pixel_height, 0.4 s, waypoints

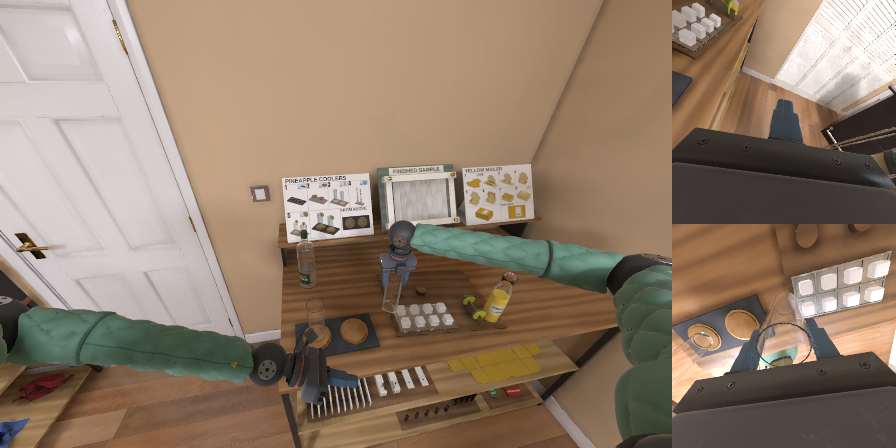R 208 596 581, 0 100 0, 100 0 7, 60. L 39 609 270, 94 35 -2, 9 -31 -95, 0. Base. Camera 802, 0 52 86, 100 0 0

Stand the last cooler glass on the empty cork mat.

R368292195500500501486 L351380192500500500501 B500500500
